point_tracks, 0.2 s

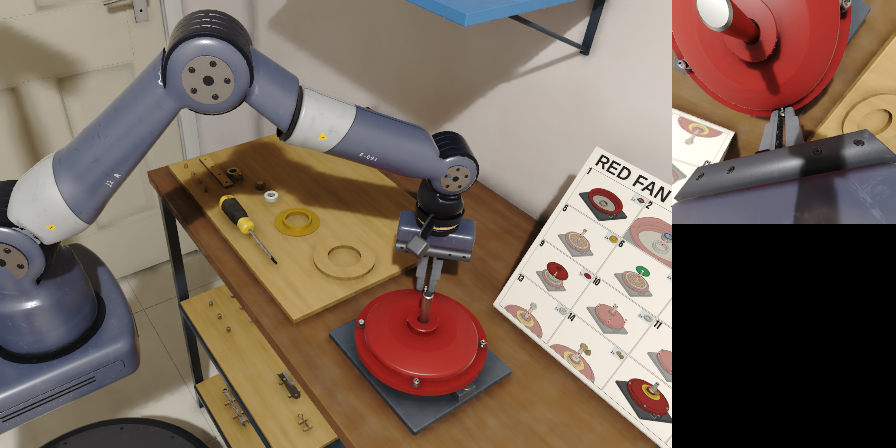R 144 92 940, -4 78 62, -98 -15 13, 8. Base. Camera 715, 3 -78 -62
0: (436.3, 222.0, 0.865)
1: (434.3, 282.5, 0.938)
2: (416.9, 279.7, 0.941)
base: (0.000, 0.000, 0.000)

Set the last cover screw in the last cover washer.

0: (435.5, 225.0, 0.867)
1: (431.1, 284.7, 0.941)
2: (418.6, 282.7, 0.943)
